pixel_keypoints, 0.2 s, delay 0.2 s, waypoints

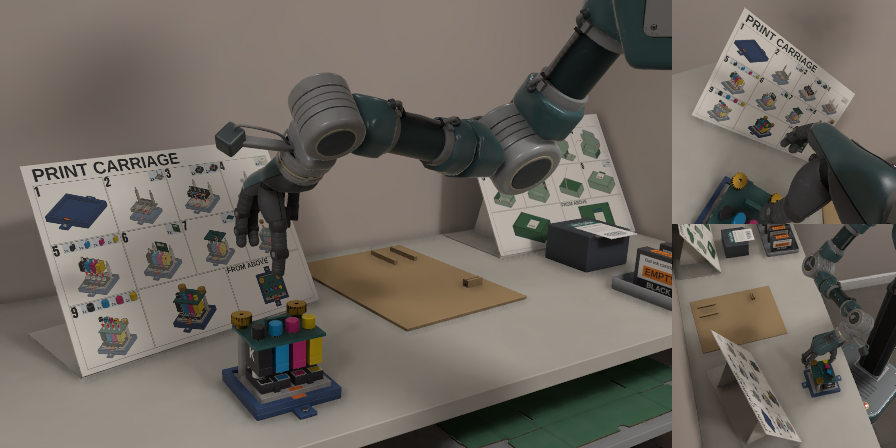R -93 34 886, -10 94 34, -49 -34 80, 80, tips 15 -1 124, 24 94 126, 6 94 126, -10 40 66, -21 39 59. Base. Camera 445, 1 -97 -26

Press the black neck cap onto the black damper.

R455361527465515528434479522t500501500i500500500m500499500r500500500l500500500 B500500500
